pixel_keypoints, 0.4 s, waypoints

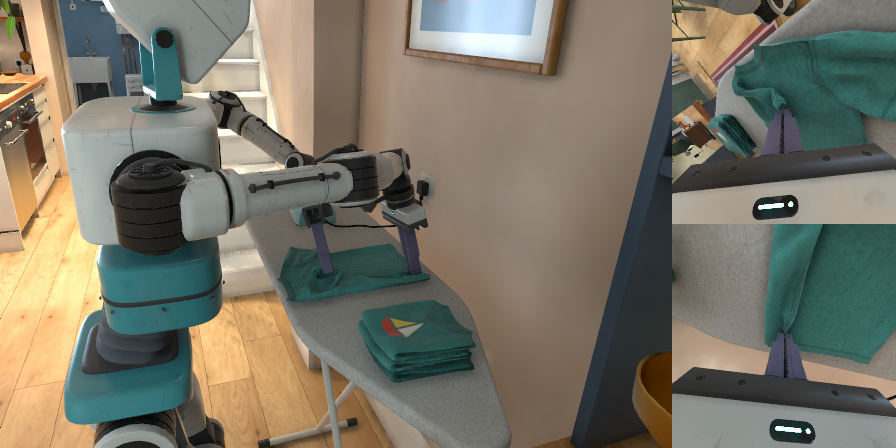R 184 103 1167, 23 90 37, -37 -27 89, 3. L -19 103 1146, 26 94 -21, 2 21 98, 3. Base. Camera 1434, 2 -93 -38

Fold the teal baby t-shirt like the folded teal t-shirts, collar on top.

R567494501580567497570556512 L478491495491566502491563488 B500500500
